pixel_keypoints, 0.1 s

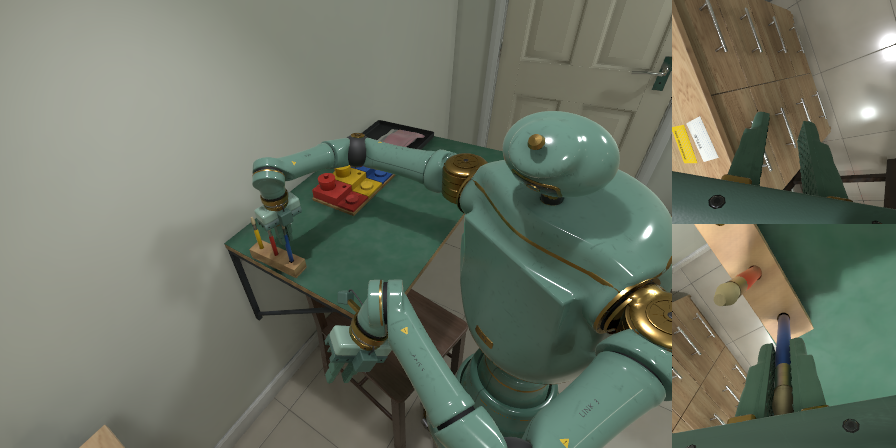R -139 39 1070, 11 76 65, 79 -47 41, 12. L 6 295 758, -38 78 50, 89 16 43, 25. Base. Camera 1782, -12 -75 -65

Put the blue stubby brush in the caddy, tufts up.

R441457494446513496453506493 L527665500 B500500500
